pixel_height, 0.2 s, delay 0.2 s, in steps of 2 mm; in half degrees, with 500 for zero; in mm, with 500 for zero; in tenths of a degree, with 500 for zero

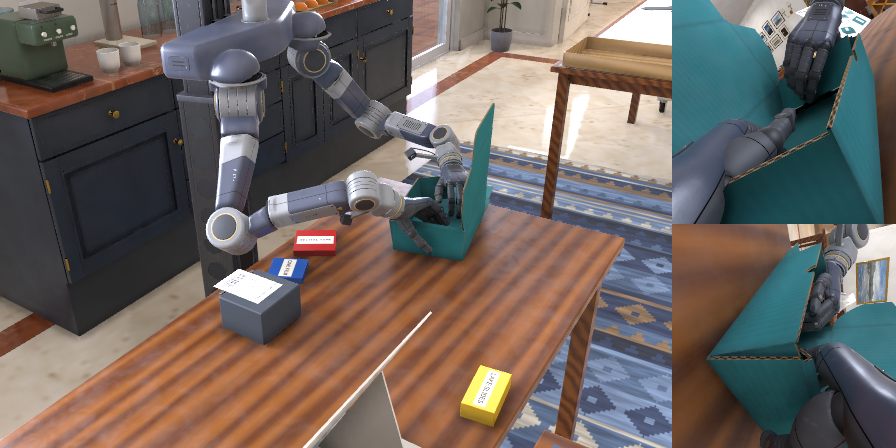R 198 800 1390, 60 78 -20, 39 -7 92, 60, tips 15 16 124, 17 94 124, 2 89 125, -13 80 122, -27 81 110. L 274 830 1570, 0 86 -51, -11 51 86, 0, tips 60 -93 84, 23 -58 116, 5 -67 123, -12 -59 117, -31 -56 103. Base. Camera 1596, -1 48 88, 100 3 0

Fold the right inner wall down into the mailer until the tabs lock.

R431246391514498504485t500500500i504487501m502494500r500499500 L450221373503501504500t500500500i500501500m500507500r500503500l500499500 B500500500
